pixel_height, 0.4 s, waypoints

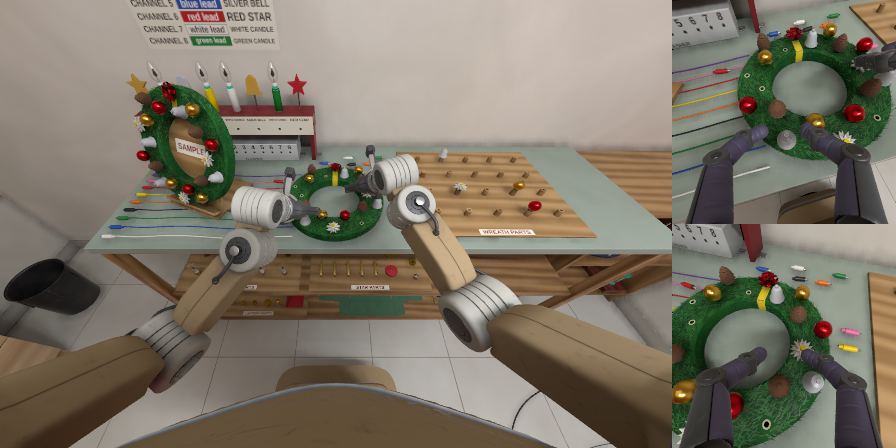R 78 443 507, -15 72 67, 98 0 22, 39, tips 0 -28 146, 0 28 146. L -94 444 425, 15 72 68, 98 0 -22, 36, tips 0 26 146, 0 -26 146. Base. Head 0 50. Camera 541, 0 77 64, 100 0 0

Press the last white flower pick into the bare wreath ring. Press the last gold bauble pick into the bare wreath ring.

R361186099500500500501t500499499i500500500 L300207099499500500501t500500500i500500500 B500501500 E503499
